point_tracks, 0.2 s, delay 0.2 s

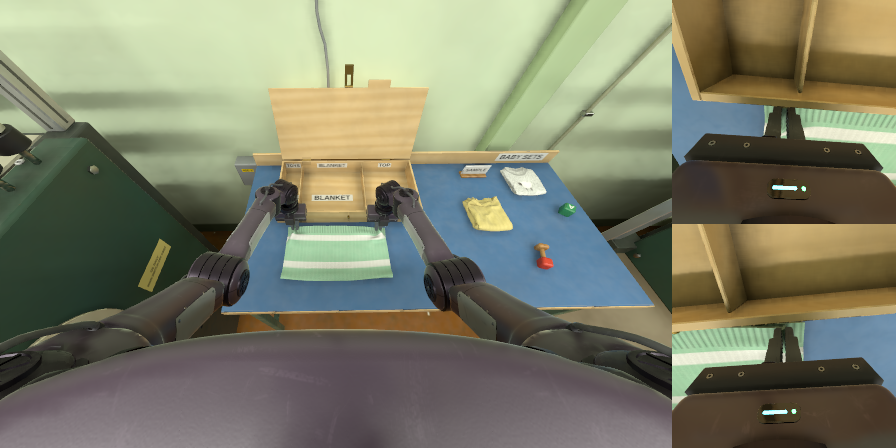R 168 12 890, 0 53 85, 100 -1 0, 4. L -163 9 892, 0 54 84, 100 -1 0, 7. Base. Head 0 57. Camera 785, 0 -54 -84
0: (382.7, 208.3, 0.788)
1: (374.2, 226.2, 0.890)
2: (380.3, 226.1, 0.890)
10: (288.7, 207.2, 0.791)
11: (297.3, 225.3, 0.892)
12: (290.6, 225.4, 0.892)
base: (0.000, 0.000, 0.000)
head: (-0.001, 1.000)

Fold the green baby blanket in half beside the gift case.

0: (382.7, 208.4, 0.787)
1: (374.6, 226.3, 0.888)
2: (379.9, 226.3, 0.888)
10: (288.7, 207.4, 0.789)
11: (297.4, 225.4, 0.890)
12: (290.6, 225.5, 0.890)
